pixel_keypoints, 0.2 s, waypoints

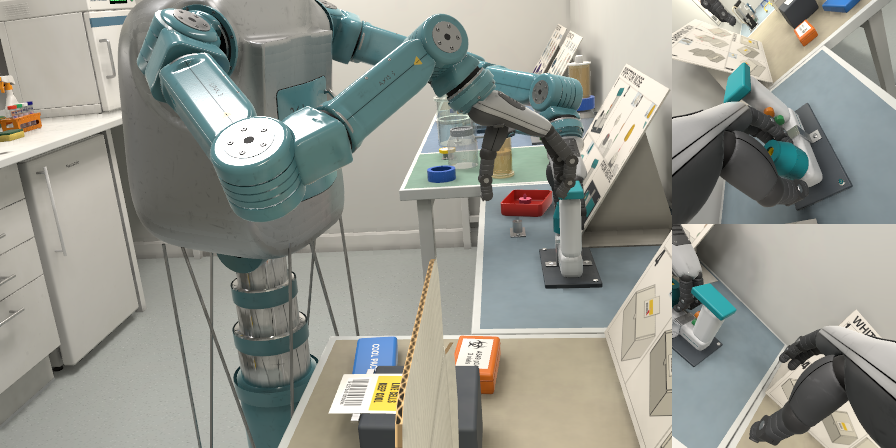R 250 -47 964, 11 95 29, 98 -6 -18, 80, tips 15 -1 125, 24 94 126, 7 94 126. L 383 -5 1207, 11 95 30, 2 -31 95, 43, tips 14 -18 124, 24 -76 126, 6 -76 126. Base. Camera 450, -11 -95 -29

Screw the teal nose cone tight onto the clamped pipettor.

R682311500649450500722442500t500501500i500500500m500500500 L725389499714487499740501498t500501500i500498500m500498500 B500500500
